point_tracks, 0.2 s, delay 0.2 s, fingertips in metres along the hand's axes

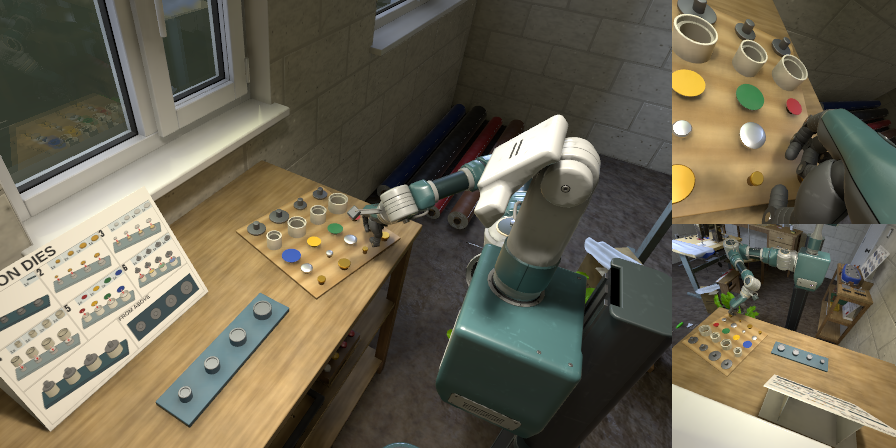R 93 37 1237, -6 76 65, -25 -64 73, 16, tips 17 25 106, 17 69 108, 6 43 74, -10 40 66, -21 39 60. Base. Camera 889, 6 -76 -65
0: (374.0, 201.9, 1.159)
1: (371.0, 241.1, 1.224)
2: (367.0, 232.3, 1.250)
3 thumb: (0.017, 0.025, 0.106)
4 index: (0.017, 0.069, 0.108)
5 middle: (0.006, 0.043, 0.074)
6 ring: (-0.010, 0.040, 0.066)
7 little: (-0.021, 0.039, 0.060)
base: (0.000, 0.000, 0.000)

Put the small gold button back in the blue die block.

0: (370.0, 214.2, 1.181)
1: (366.9, 252.1, 1.245)
2: (363.0, 243.2, 1.272)
5 middle: (0.006, 0.043, 0.075)
